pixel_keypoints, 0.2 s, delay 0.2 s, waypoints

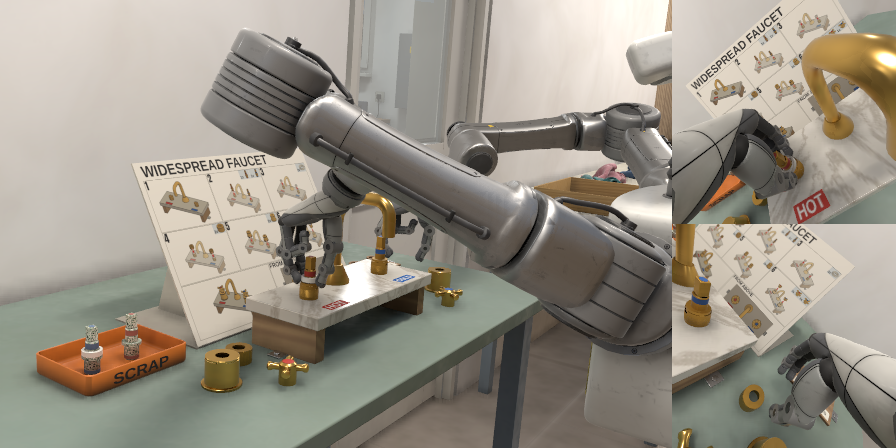R 134 56 1474, -9 97 22, -96 -15 24, 46, tips 14 20 134, 25 82 136, 7 82 135, -11 44 72. L -40 79 1153, -5 98 21, 81 16 -56, 22, tips 15 -30 134, 26 -69 136, 7 -69 135, -11 -46 60. Base. Camera 428, 5 -98 -21

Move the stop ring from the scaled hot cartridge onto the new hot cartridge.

R575452500585544500550536500t500500500i500500500m500500500r500500500 L478442496487561494462552498t499505500i500494500m500494500r500500501 B500500500
